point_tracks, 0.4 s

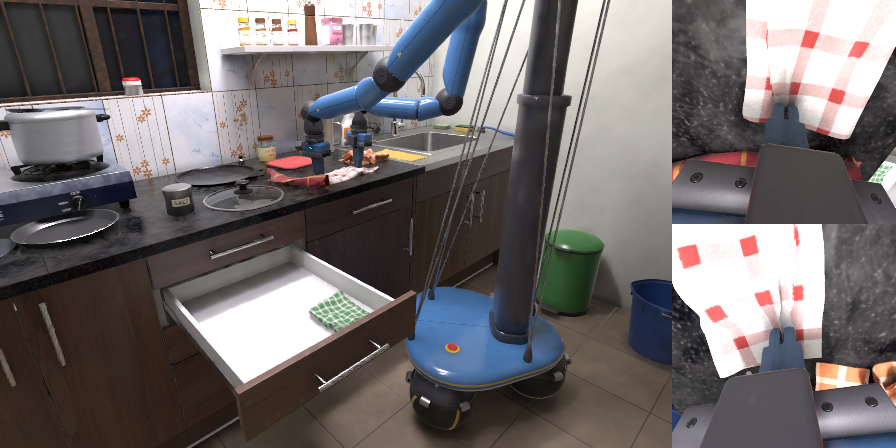R 85 -233 1553, -2 95 32, -71 -24 66, 2. L -59 -173 1418, 10 90 42, 71 23 -66, 2. Base. Camera 1182, -4 -93 -37
0: (358.0, 132.3, 1.515)
1: (358.9, 164.0, 1.545)
2: (354.6, 163.2, 1.560)
10: (314.6, 141.6, 1.368)
11: (320.7, 175.2, 1.410)
12: (316.5, 174.3, 1.425)
base: (0.000, 0.000, 0.000)

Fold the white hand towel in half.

0: (358.2, 132.7, 1.515)
1: (360.5, 164.6, 1.541)
2: (353.4, 163.2, 1.566)
10: (314.6, 141.8, 1.368)
11: (322.1, 175.8, 1.406)
12: (314.9, 174.2, 1.431)
